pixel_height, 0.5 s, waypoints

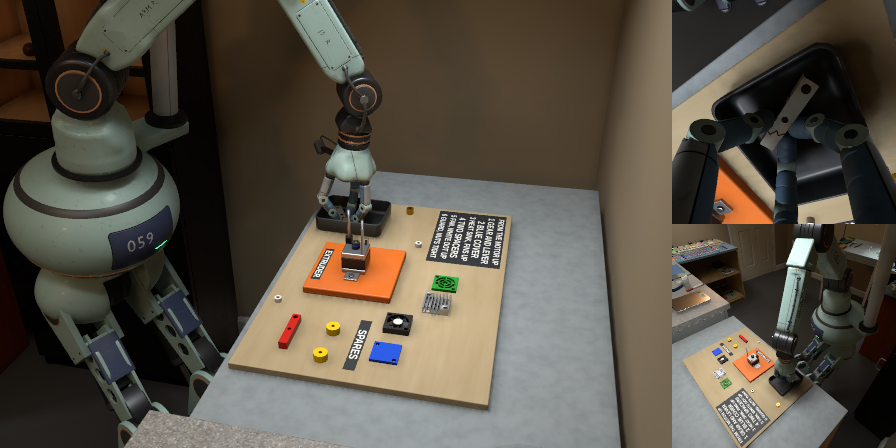R -1 687 1236, -12 99 -4, 97 12 23, 12, tips 0 -18 146, 8 8 144, -9 8 143. Base. Camera 717, -1 49 87, 100 3 0

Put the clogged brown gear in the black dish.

R345210043500500500511t500496500i508503502m493502502 B500500500
